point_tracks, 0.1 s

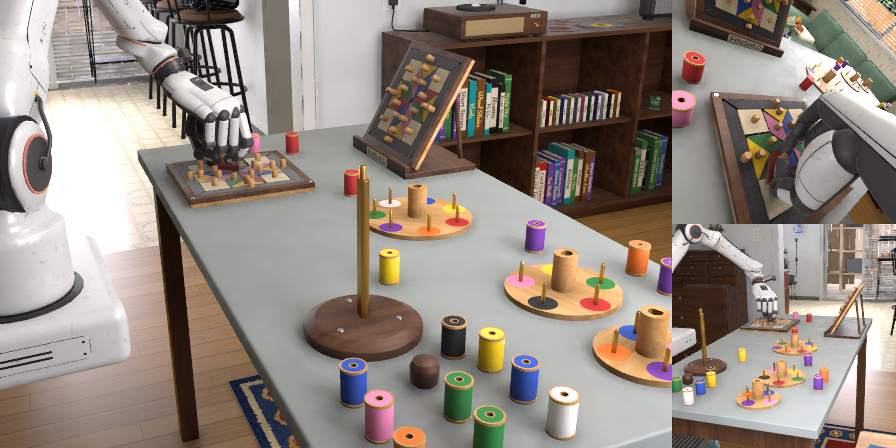R -225 -117 1542, 6 94 35, 92 8 -38, 0, tips 25 51 154, 26 79 156, 9 64 89, -15 61 80, -31 60 72. Base. Camera 1246, -1 -93 -37
0: (214.8, 104.3, 1.500)
1: (217.4, 163.8, 1.546)
2: (226.1, 164.3, 1.538)
3: (0.025, 0.051, 0.154)
4: (0.026, 0.079, 0.156)
5: (0.009, 0.064, 0.089)
6: (-0.015, 0.061, 0.080)
7: (-0.031, 0.060, 0.072)
base: (0.000, 0.000, 0.000)

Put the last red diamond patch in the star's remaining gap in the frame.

0: (214.7, 106.8, 1.501)
1: (217.1, 166.1, 1.547)
2: (225.9, 166.7, 1.539)
3: (0.025, 0.056, 0.152)
4: (0.026, 0.074, 0.154)
6: (-0.015, 0.062, 0.079)
7: (-0.030, 0.060, 0.072)
